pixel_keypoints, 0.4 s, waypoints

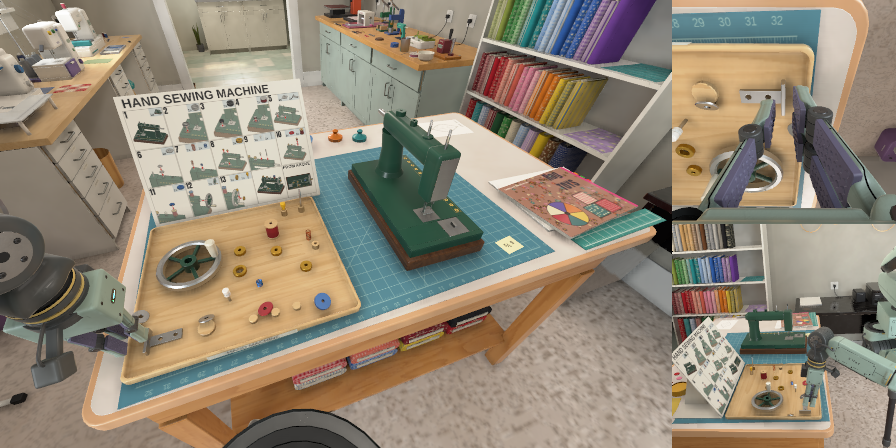R -314 169 420, -5 60 79, -95 22 -23, 16. Base. Head -17 43. Camera 481, 0 -73 -68

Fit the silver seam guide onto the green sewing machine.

R260646580318676561294687562
